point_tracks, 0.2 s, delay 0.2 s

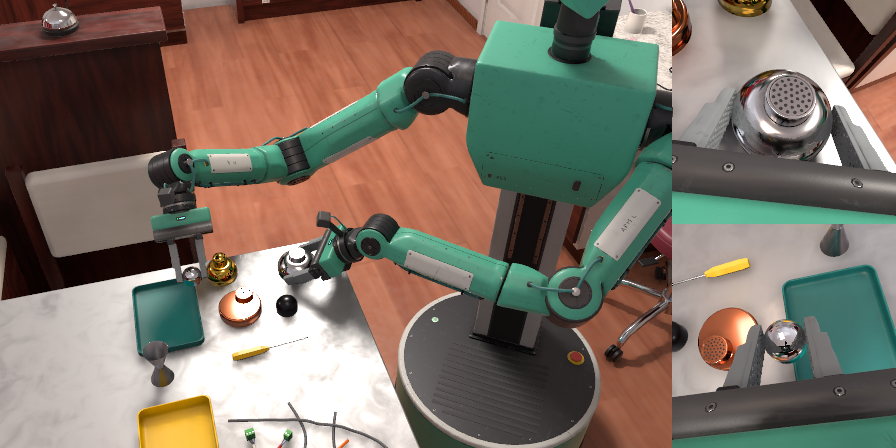R -277 96 1342, 20 98 -8, -97 18 -18, 35. L -80 84 1471, -78 29 56, 28 -64 71, 83. Camera 1048, 0 -75 -66
0: (179.3, 212.1, 1.352)
1: (205.0, 270.3, 1.347)
2: (176.1, 275.9, 1.337)
10: (341.5, 247.6, 1.403)
11: (304.6, 246.4, 1.508)
12: (289.0, 280.1, 1.434)

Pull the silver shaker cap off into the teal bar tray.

0: (153.1, 240.9, 1.364)
1: (168.8, 300.7, 1.356)
2: (158.3, 302.7, 1.352)
10: (341.5, 247.5, 1.403)
11: (303.9, 248.0, 1.504)
12: (289.8, 278.4, 1.438)
